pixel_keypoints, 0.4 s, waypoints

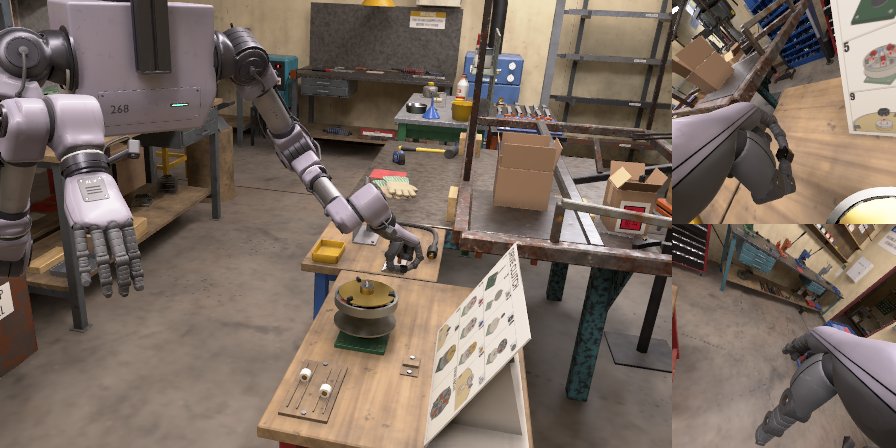R -314 64 852, -4 93 36, 58 31 -75, 96, tips 15 -12 123, 26 105 124, 5 106 125, -16 106 122, -40 102 103. L 169 119 1503, -3 93 36, -86 16 -49, 6, tips 15 -31 108, 22 -59 110, 5 -45 63, -12 -43 56, -28 -40 51. Base. Camera 778, 4 -93 -36

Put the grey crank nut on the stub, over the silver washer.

R274446499 L545493434538564437544562436t502492497i499509496m500500500r500500500l500500500 B500500500
